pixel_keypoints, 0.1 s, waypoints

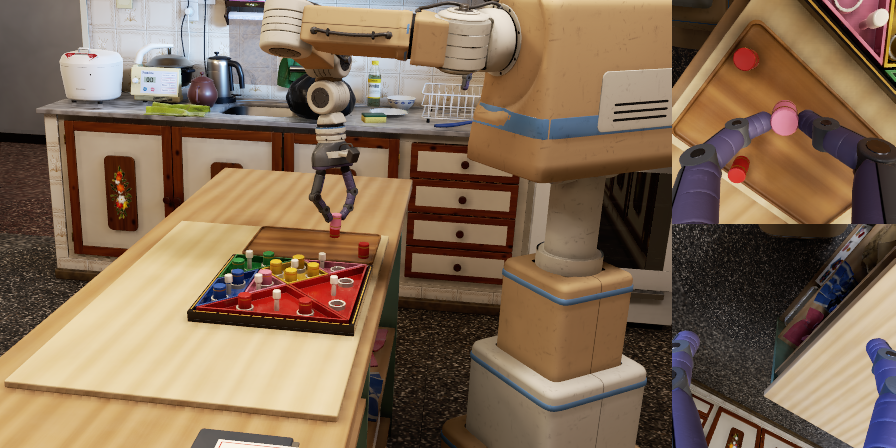R 357 -325 1856, -2 95 31, -89 12 -45, 126, tips 0 -74 146, 0 74 147. L 0 -20 1636, 6 98 19, -81 16 -56, 17, tips 0 18 145, 0 -16 146. Base. Camera 1430, 3 -95 -31

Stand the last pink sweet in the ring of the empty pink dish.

R657208500678286500627290500 L494404481494495484503491480t500494498i500511495 B501500500
